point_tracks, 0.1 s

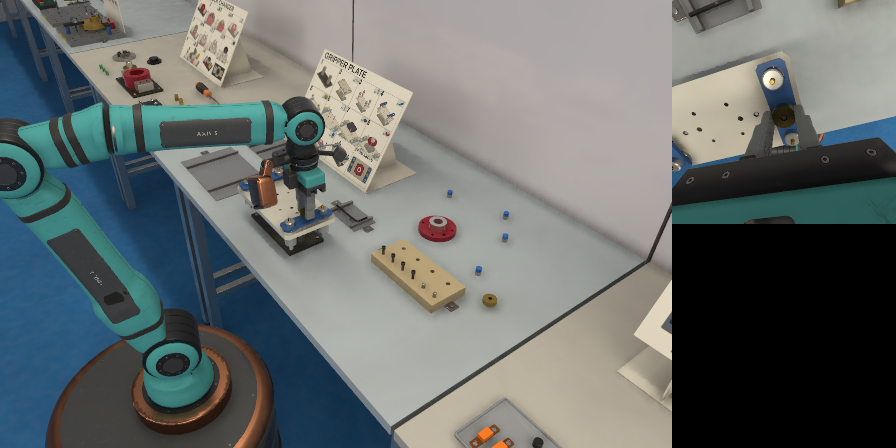R -69 -33 1271, 1 81 59, 52 50 -69, 27. Base. Camera 1700, -1 -80 -59
0: (302.7, 163.8, 1.199)
1: (300.2, 203.9, 1.287)
2: (310.0, 213.9, 1.254)
base: (0.000, 0.000, 0.000)

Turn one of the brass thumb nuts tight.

0: (302.2, 163.7, 1.200)
1: (296.9, 202.8, 1.291)
2: (312.4, 214.9, 1.251)
